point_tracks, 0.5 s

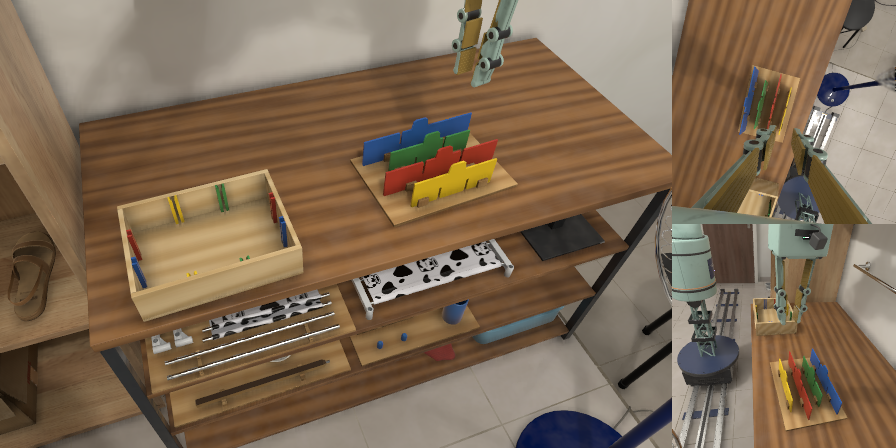R 227 -262 852, -2 67 74, 51 64 -57, 32. Camera 784, 2 -66 -76
0: (490.7, -9.7, 0.763)
1: (462.9, 56.5, 0.866)
2: (483.6, 71.1, 0.837)

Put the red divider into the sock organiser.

0: (484.1, -23.3, 0.793)
1: (459.8, 40.8, 0.898)
2: (476.6, 55.7, 0.868)
